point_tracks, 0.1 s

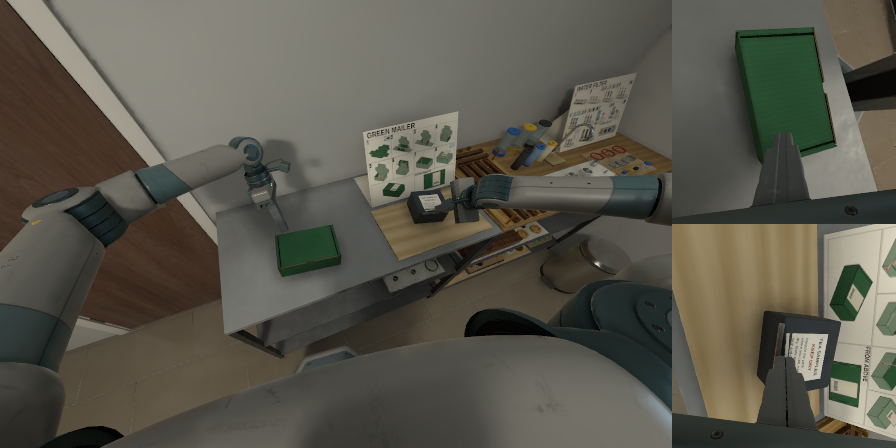R 371 -55 802, -6 9 99, -8 -99 9, 0. L -171 11 732, 24 77 59, 16 56 -81, 0. Base. Head -14 54. Camera 736, 0 -58 -81
0: (459.0, 201.3, 0.682)
1: (439.0, 210.4, 0.801)
2: (438.3, 204.9, 0.803)
10: (267.1, 195.5, 0.662)
11: (282.6, 228.3, 0.724)
12: (282.7, 224.8, 0.740)
base: (0.000, 0.000, 0.000)
head: (-0.251, 0.949)

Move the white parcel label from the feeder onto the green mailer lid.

0: (458.6, 199.9, 0.682)
1: (438.7, 209.3, 0.800)
2: (438.0, 203.8, 0.802)
10: (267.2, 195.4, 0.662)
11: (282.6, 228.2, 0.724)
12: (282.7, 224.7, 0.741)
